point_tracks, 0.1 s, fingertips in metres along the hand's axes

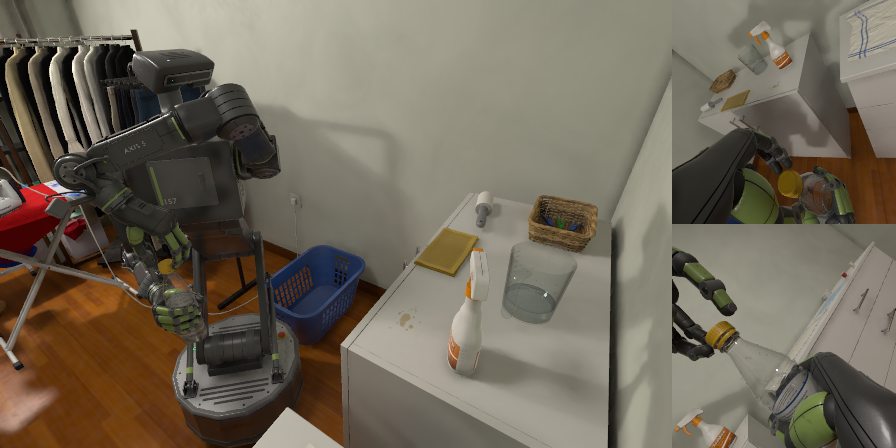R -309 180 757, 97 -6 -22, -18 38 -91, 10, tips 17 32 122, 21 64 123, 5 51 121, -12 58 121, -28 62 109. L -355 77 701, 3 87 49, -100 3 1, 42, tips 15 -17 125, 24 -73 126, 6 -75 125, -10 -40 66, -21 -39 60. Camera 562, -3 -87 -49
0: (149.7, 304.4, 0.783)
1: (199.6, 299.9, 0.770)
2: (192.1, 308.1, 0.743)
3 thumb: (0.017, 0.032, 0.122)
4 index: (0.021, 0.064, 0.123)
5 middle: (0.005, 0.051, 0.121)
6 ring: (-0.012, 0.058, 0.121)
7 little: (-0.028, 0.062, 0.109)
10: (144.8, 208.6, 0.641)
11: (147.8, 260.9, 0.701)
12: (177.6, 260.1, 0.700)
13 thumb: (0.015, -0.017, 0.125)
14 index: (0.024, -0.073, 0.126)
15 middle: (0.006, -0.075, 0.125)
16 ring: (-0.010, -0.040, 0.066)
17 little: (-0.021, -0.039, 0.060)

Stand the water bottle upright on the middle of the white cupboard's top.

0: (149.7, 304.2, 0.783)
1: (198.4, 301.1, 0.766)
2: (193.3, 306.6, 0.747)
3 thumb: (0.017, 0.060, 0.111)
4 index: (0.020, 0.051, 0.120)
5 middle: (0.005, 0.049, 0.120)
7 little: (-0.026, 0.056, 0.108)
10: (145.2, 209.8, 0.643)
11: (150.3, 261.9, 0.702)
12: (175.6, 261.2, 0.701)
13 thumb: (0.015, -0.022, 0.125)
14 index: (0.024, -0.067, 0.126)
15 middle: (0.006, -0.070, 0.125)
16 ring: (-0.010, -0.040, 0.065)
